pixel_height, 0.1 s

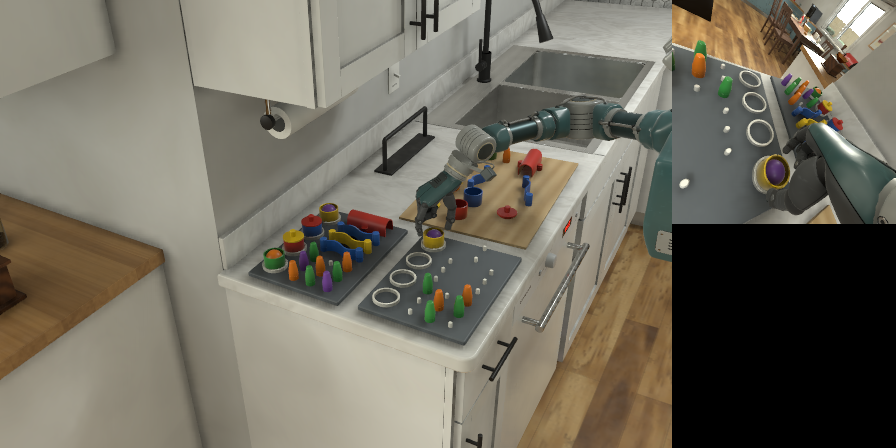R 188 888 1429, -1 100 0, -95 -1 -31, 37, tips 15 11 124, 15 82 126, 6 44 68, -10 41 60, -22 40 55. Base. Camera 955, -3 52 86, 100 5 0

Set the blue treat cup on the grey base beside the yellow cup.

R433227067500500500502t500499500i500501500m500500505r500500504l501499503
